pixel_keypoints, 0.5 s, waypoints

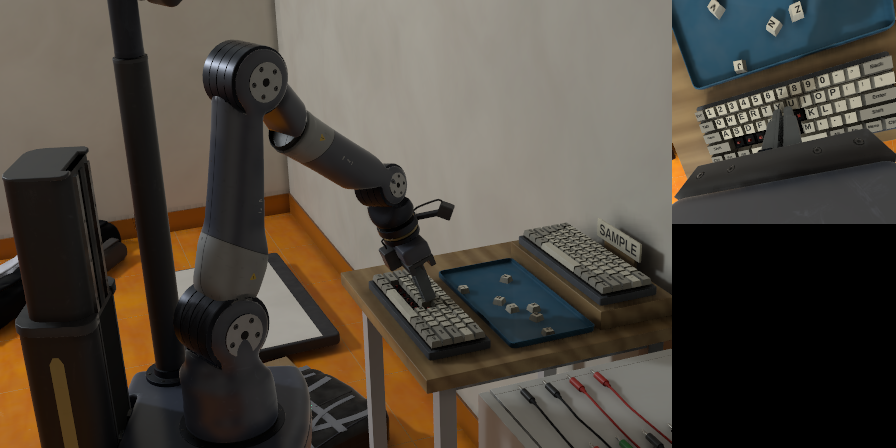R 157 118 1763, 38 81 44, 31 34 -89, 3. Camera 816, -6 -93 -37

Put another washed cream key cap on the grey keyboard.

R575501495584576505603586500
